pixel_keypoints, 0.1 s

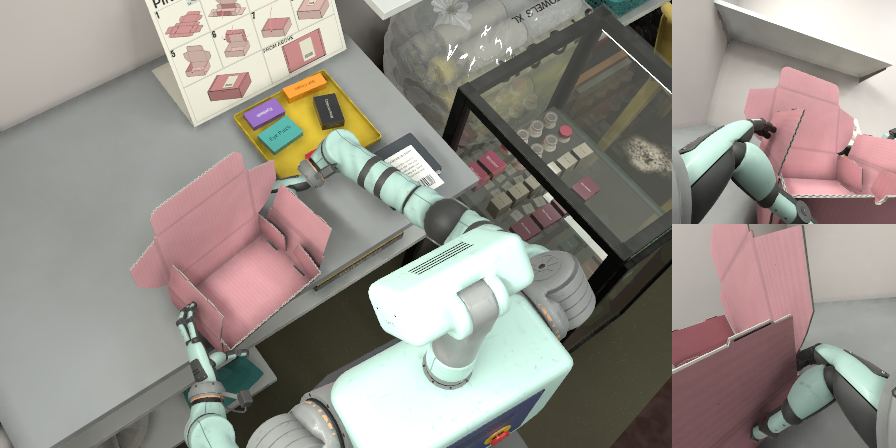R -131 0 1632, -23 97 -3, -97 -23 11, 75, tips 12 -5 105, 17 82 105, 3 83 105. L -212 190 1486, 39 -57 72, 72 68 15, 81, tips 13 25 94, 18 -105 93, 3 -106 93. Base. Camera 2340, 7 -48 -87

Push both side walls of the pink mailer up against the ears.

R448413499458507500411491500t501499500i500503500m500502500 L350721500403677501362624499t500499501i500501501m500500501 B500500500
